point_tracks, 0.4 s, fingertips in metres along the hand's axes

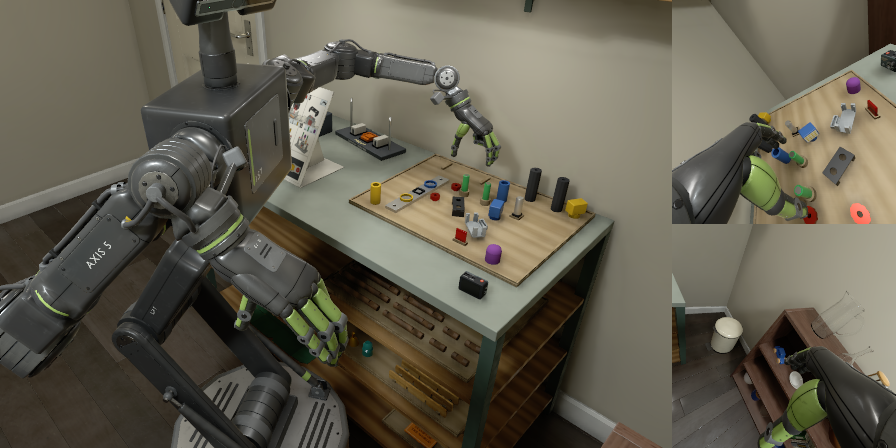R -55 124 618, 1 84 55, 96 14 -23, 96, tips 15 -12 123, 21 106 124, 4 106 125, -13 107 122, -28 104 102. L 374 -185 1466, -1 87 50, -84 -28 47, 87, tips 15 4 124, 24 -97 125, 6 -98 125, -10 -40 66, -21 -39 60. Base. Camera 801, -1 -84 -55
0: (280.9, 245.9, 0.552)
1: (241.8, 320.8, 0.632)
2: (336.0, 339.4, 0.605)
3 thumb: (0.015, -0.012, 0.123)
4 index: (0.021, 0.106, 0.124)
5 middle: (0.004, 0.106, 0.125)
6 ring: (-0.013, 0.107, 0.122)
7 little: (-0.028, 0.104, 0.102)
10: (477.4, 113.3, 1.407)
11: (452.8, 151.4, 1.492)
12: (489.9, 160.0, 1.441)
13 thumb: (0.015, 0.004, 0.124)
14 index: (0.024, -0.097, 0.125)
15 middle: (0.006, -0.098, 0.125)
16 ring: (-0.010, -0.040, 0.066)
17 little: (-0.021, -0.039, 0.060)
base: (0.000, 0.000, 0.000)

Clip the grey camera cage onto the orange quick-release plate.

0: (280.9, 246.0, 0.552)
1: (241.9, 320.9, 0.632)
2: (336.2, 339.5, 0.605)
10: (485.0, 135.1, 1.322)
11: (466.1, 169.8, 1.427)
12: (489.4, 187.5, 1.343)
15 middle: (0.007, -0.097, 0.125)
16 ring: (-0.010, -0.040, 0.065)
17 little: (-0.021, -0.039, 0.059)
